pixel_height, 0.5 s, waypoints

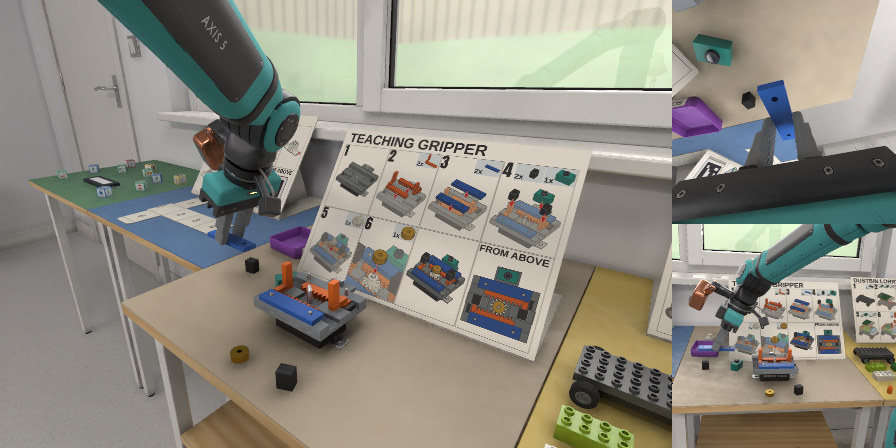R -178 239 601, -35 88 31, -66 0 -75, 23. Camera 351, 0 35 94, 100 1 0

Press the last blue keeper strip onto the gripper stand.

R315245119500497500478
